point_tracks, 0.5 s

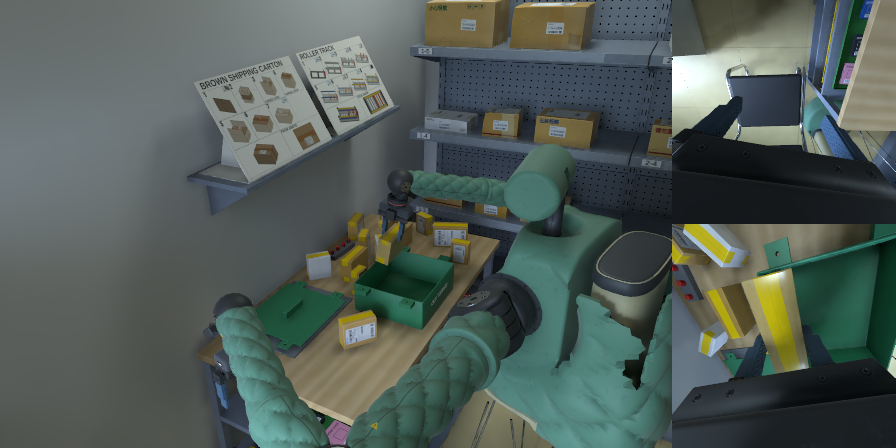R 198 37 1908, -8 86 51, 85 33 -42, 49. L -206 378 1252, 6 90 44, 69 -35 63, 110. Base. Camera 1103, -5 -90 -44
0: (395.7, 203.7, 1.847)
1: (382.4, 230.2, 1.923)
2: (399.9, 236.8, 1.894)
10: (238.7, 345.1, 1.199)
11: (267.4, 371.6, 1.293)
12: (222.6, 402.2, 1.211)
base: (0.000, 0.000, 0.000)

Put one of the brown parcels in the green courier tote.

0: (395.7, 213.4, 1.864)
1: (384.0, 239.9, 1.937)
2: (398.3, 245.4, 1.913)
10: (238.9, 345.0, 1.199)
11: (267.4, 371.5, 1.293)
12: (222.7, 402.1, 1.211)
